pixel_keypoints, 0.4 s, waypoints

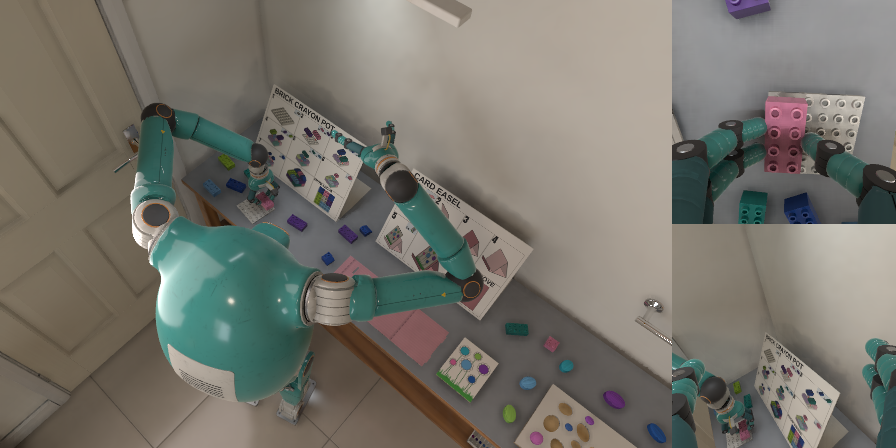R 69 -234 1309, -33 -64 69, 94 -16 30, 126, tips 0 -75 146, 12 74 147, -12 74 147. L -246 -88 1770, -2 51 86, -77 54 -34, 27, tips 0 22 145, 12 -21 147, -12 -22 147. Base. Camera 2281, 2 -52 -85

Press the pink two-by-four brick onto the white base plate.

R544400500 L424433508424468510432460507t500489497i500509498m500508498 B500500500
